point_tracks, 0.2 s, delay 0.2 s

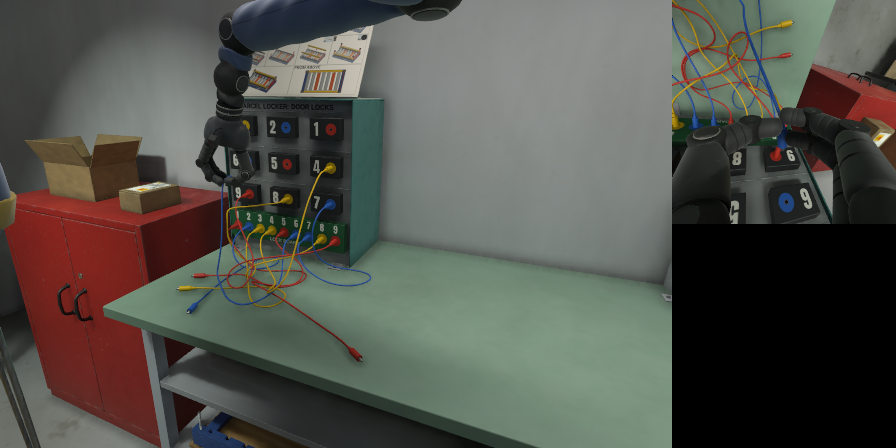R -287 -106 996, -22 81 54, -94 -32 10, 0, tips 0 -14 159, 15 4 160, -15 12 161. Base. Camera 464, 1 -95 -31
0: (226.3, 138.1, 0.931)
1: (226.6, 182.9, 0.995)
2: (219.5, 180.4, 0.997)
3: (0.000, -0.014, 0.159)
4: (0.015, 0.004, 0.160)
5: (-0.015, 0.012, 0.161)
base: (0.000, 0.000, 0.000)

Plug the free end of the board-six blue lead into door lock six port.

0: (231.8, 126.5, 1.001)
1: (231.0, 168.4, 1.067)
2: (225.6, 165.3, 1.073)
3: (0.000, -0.002, 0.152)
4: (0.015, -0.004, 0.154)
5: (-0.015, 0.001, 0.154)
base: (0.000, 0.000, 0.001)
